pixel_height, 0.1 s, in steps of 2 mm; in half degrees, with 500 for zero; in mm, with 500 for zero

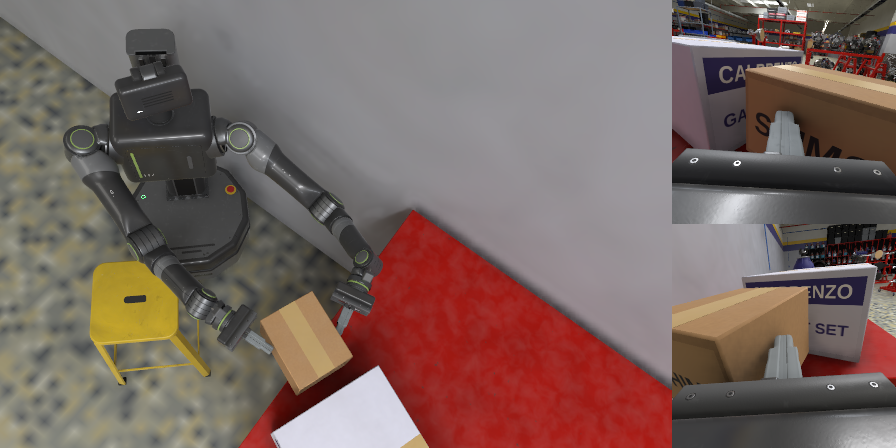R 20 1376 230, 85 2 -53, -53 0 -85, 0. L 204 1374 281, -40 2 -92, -92 -1 40, 0. Camera 2407, 13 91 39, 99 -14 0

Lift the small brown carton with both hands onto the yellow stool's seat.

R253345520499493498501 L320331521499510500501
